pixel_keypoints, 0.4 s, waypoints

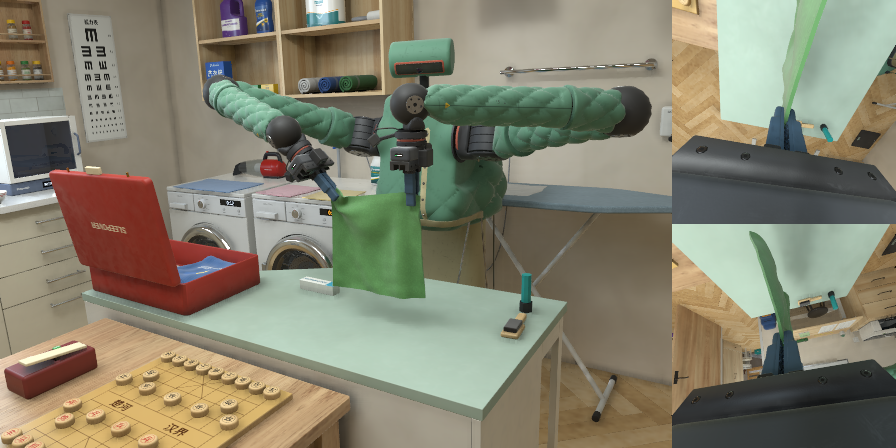R -2 -70 1399, 61 75 -24, 58 -23 78, 3. L 169 -53 1281, 5 97 24, 57 -22 79, 3. Base. Camera 1375, -5 -97 -24

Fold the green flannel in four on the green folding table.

R470406497498460499503459495 L577387496580466494576469498 B500500500
